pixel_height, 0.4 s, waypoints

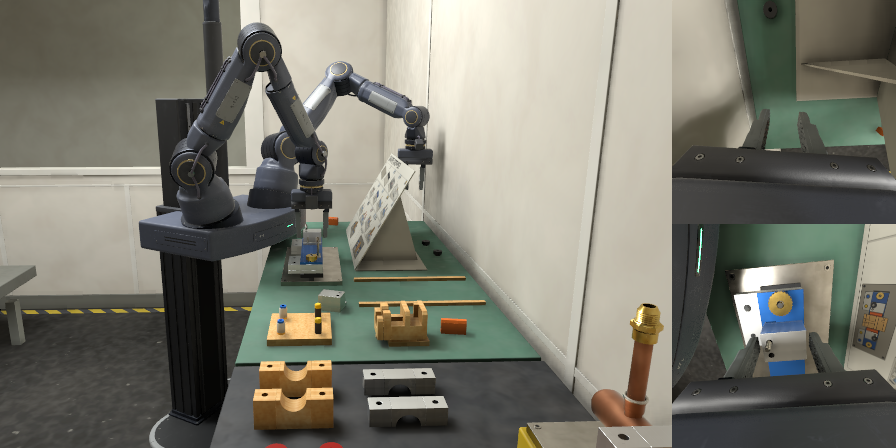R -67 371 1420, 0 100 0, 100 0 4, 62. L 256 287 1711, 0 100 0, -99 0 10, 35. Base. Camera 449, 0 24 97, 100 0 0

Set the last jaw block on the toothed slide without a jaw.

R313218129500505500500 B500500500
